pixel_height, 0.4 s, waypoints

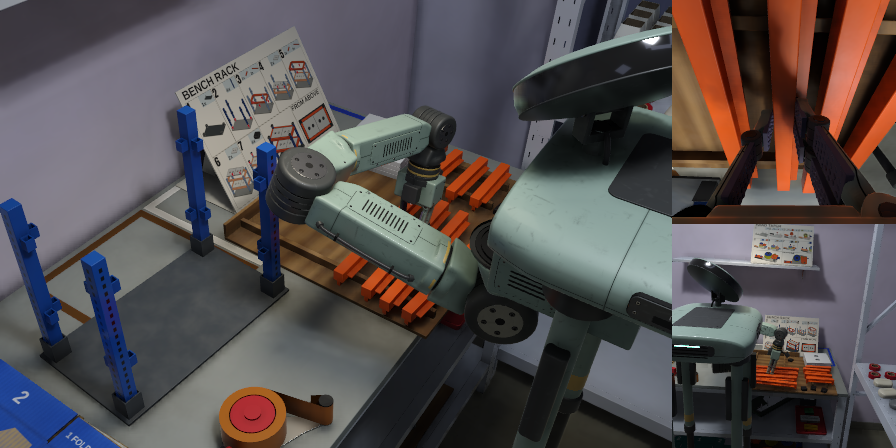R 171 979 1165, -11 98 -17, 84 0 -55, 22. Base. Camera 1043, 1 63 78, 100 -2 0

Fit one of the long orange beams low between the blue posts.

R410220109500500500490 B500500500
